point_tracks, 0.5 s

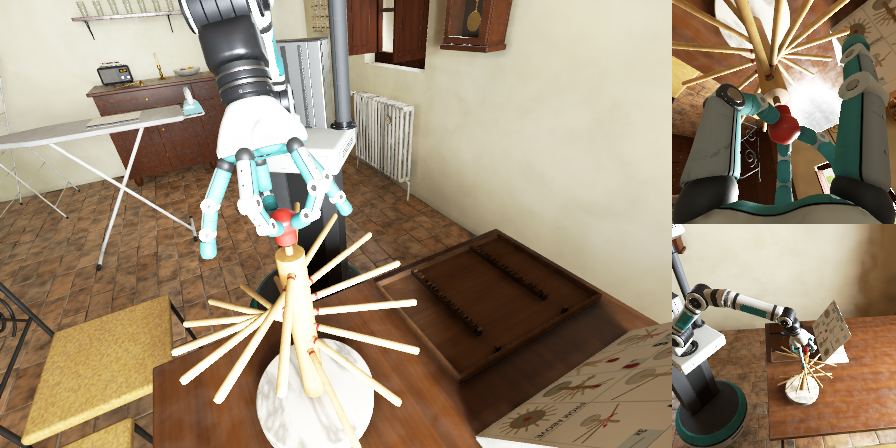R -61 7 386, 24 96 18, 37 8 -93, 29, tips 0 -22 131, 93 -30 144, 12 19 132, -13 18 133, -89 -29 145. Base. Camera 589, -7 -83 -55
0: (256.4, 127.5, 0.365)
1: (279.9, 226.9, 0.409)
2: (289.1, 230.7, 0.364)
3: (0.000, -0.022, 0.131)
4: (0.093, -0.030, 0.144)
5: (0.012, 0.019, 0.132)
6: (-0.013, 0.018, 0.133)
7: (-0.089, -0.029, 0.145)
base: (0.000, 0.000, 0.000)

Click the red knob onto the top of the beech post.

0: (258.2, 138.0, 0.372)
1: (282.3, 235.4, 0.409)
2: (288.9, 238.7, 0.378)
3: (0.000, -0.013, 0.126)
5: (0.006, 0.011, 0.126)
6: (-0.006, 0.009, 0.126)
